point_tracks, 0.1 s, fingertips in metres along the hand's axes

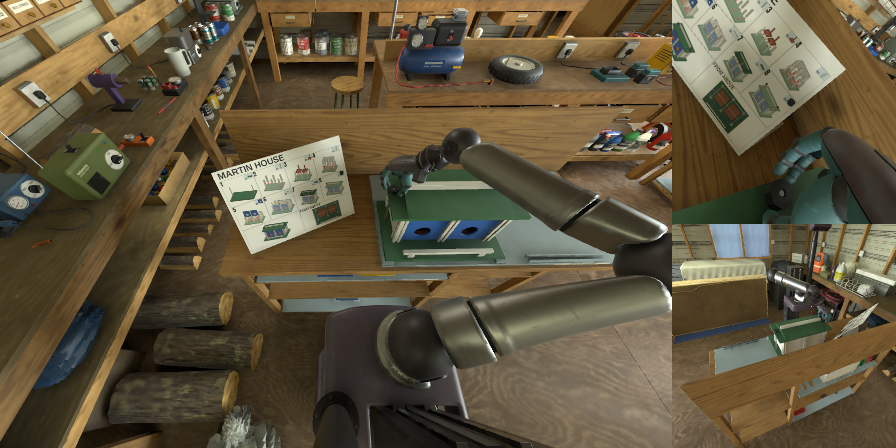R 181 -110 702, 0 56 83, -73 -56 38, 35, tips 15 22 124, 24 72 125, 6 72 125, -10 40 66, -21 39 59. Base. Head 0 56. Camera 728, 0 -56 -83
0: (402.1, 157.0, 0.603)
1: (400.1, 192.3, 0.691)
2: (385.5, 183.4, 0.713)
3 thumb: (0.015, 0.022, 0.124)
4 index: (0.024, 0.072, 0.125)
5 middle: (0.006, 0.072, 0.125)
6 ring: (-0.010, 0.040, 0.066)
7 little: (-0.021, 0.039, 0.059)
base: (0.000, 0.000, 0.000)
head: (0.000, 0.977)

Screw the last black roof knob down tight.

0: (402.1, 157.0, 0.603)
1: (399.3, 191.8, 0.693)
2: (386.3, 183.8, 0.712)
3 thumb: (0.015, 0.026, 0.124)
4 index: (0.024, 0.068, 0.125)
5 middle: (0.006, 0.067, 0.125)
